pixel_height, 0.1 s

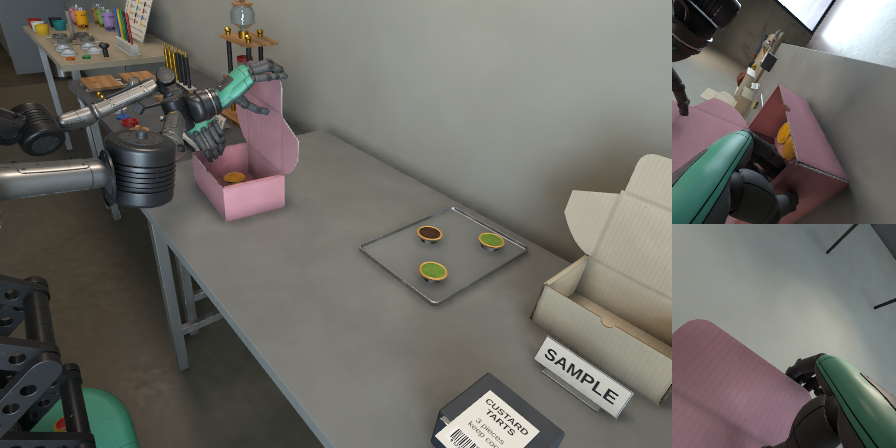R -133 315 1045, 77 40 50, 34 -92 20, 77, tips 15 1 124, 21 92 126, 4 92 125, -13 93 121, -28 94 107. L -314 521 1125, 35 94 3, -57 19 80, 12, tips 15 -34 124, 21 -60 125, 4 -60 125, -13 -61 122, -28 -60 109. Base. Camera 594, 3 54 84, 100 -5 0

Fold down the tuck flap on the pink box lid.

R268093274502500496501t500500500i500500500m500500500r500500500l500500500 L208155073500500500494t500499500i500504500m500504500r500500500l500505500 B500500500
